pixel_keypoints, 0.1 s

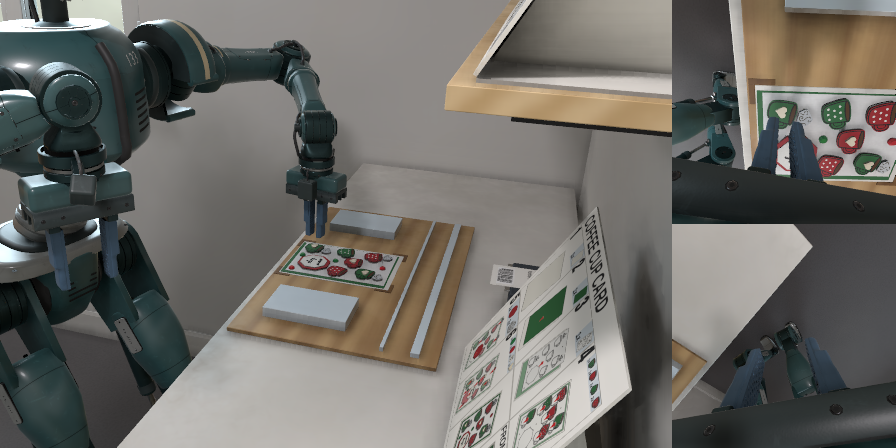R -293 56 780, -4 92 40, -78 22 -59, 45. L -41 11 1320, -3 92 39, 88 21 -42, 13. Base. Camera 588, 3 -92 -39

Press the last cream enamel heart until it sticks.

R240426500 L485404471500497467468487477
